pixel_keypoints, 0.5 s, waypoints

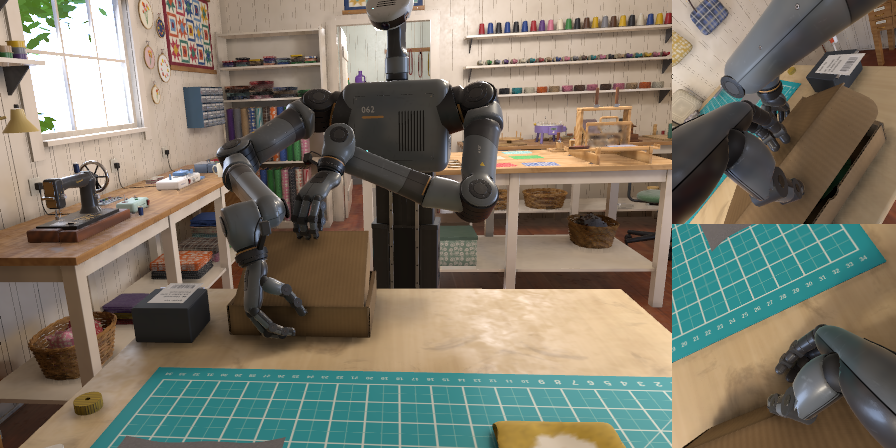R -83 188 1009, 80 58 17, -51 79 -34, 27, tips 17 25 124, 25 68 125, 6 68 125, -14 68 121. L -56 13 1179, 1 98 20, 49 -17 85, 49, tips 17 -14 124, 27 -80 125, 6 -80 125, -16 -80 121. Base. Camera 470, -4 -97 -24

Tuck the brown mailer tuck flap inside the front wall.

R407588507463626506451652508t499500501i500501500m500500500r500500500 L475432504482508498467513502t500499499i500500500r500500500 B500500500
